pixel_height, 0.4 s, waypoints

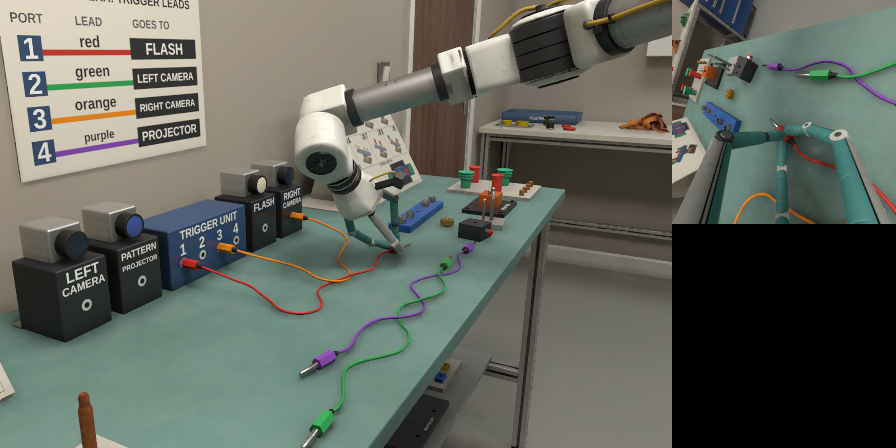R 112 350 1069, 46 72 52, -48 70 -53, 3, tips 0 -4 195, 10 2 197, -10 1 198. Base. Camera 371, 0 28 96, 100 0 0

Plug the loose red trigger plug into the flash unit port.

R388223063500467500521t500513495i471487486m529488486 B500500500
